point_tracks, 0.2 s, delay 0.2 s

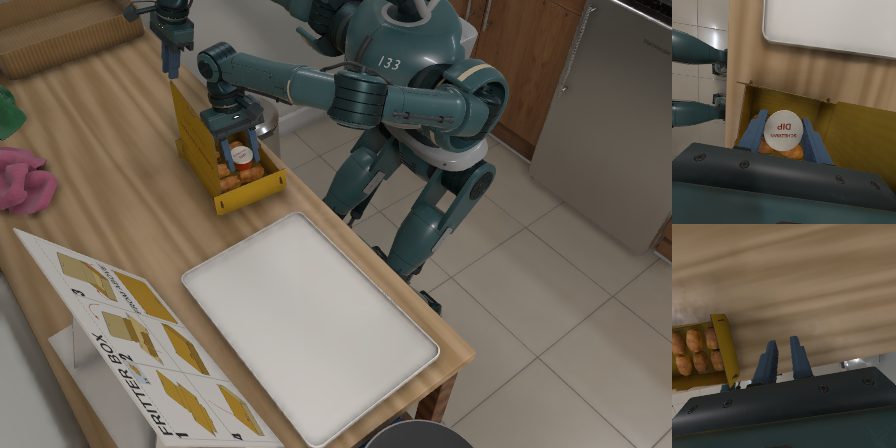R -369 -343 1358, -20 72 66, -61 -62 50, 18. L -190 -131 1242, 12 79 60, -85 40 -35, 45. Base. Camera 1777, 1 -66 -75
0: (170.9, 18.0, 1.279)
1: (173.5, 73.3, 1.349)
2: (165.4, 64.8, 1.368)
10: (228.4, 105.3, 1.170)
11: (227.3, 164.5, 1.230)
12: (255.9, 153.1, 1.253)
base: (0.000, 0.000, 0.000)

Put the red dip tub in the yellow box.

0: (170.9, 18.1, 1.280)
1: (173.5, 73.3, 1.349)
2: (165.4, 64.8, 1.368)
10: (230.1, 114.4, 1.179)
11: (230.4, 172.1, 1.241)
12: (255.9, 161.9, 1.261)
